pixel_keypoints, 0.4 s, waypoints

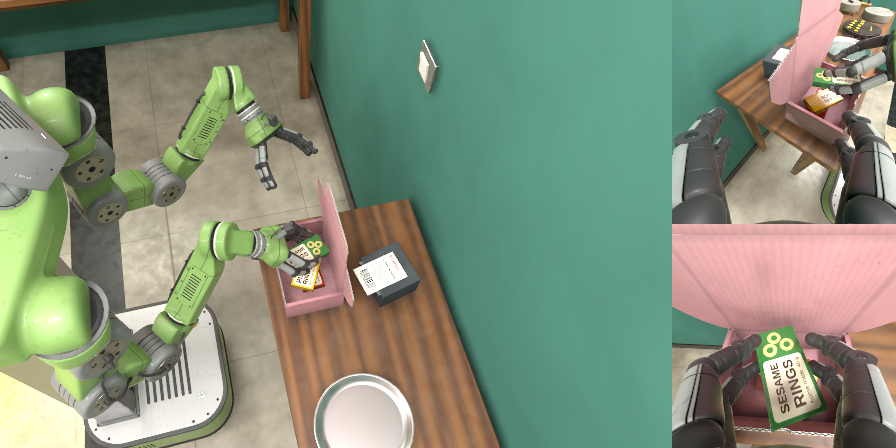R -68 63 1318, 69 11 71, 32 84 -44, 48, tips 18 -32 146, 18 32 147, -18 35 147, -18 -36 147. L -115 -143 1376, 58 77 27, -67 63 -39, 126, tips 18 72 147, 18 -72 147, -18 -72 147, -18 71 147. Base. Camera 2104, 5 -48 -88

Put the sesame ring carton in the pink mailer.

R432533505467524504475555507t500500500i500500500m500475494r500526493 L425356499434439501473391498m500501500r500499500 B500500500
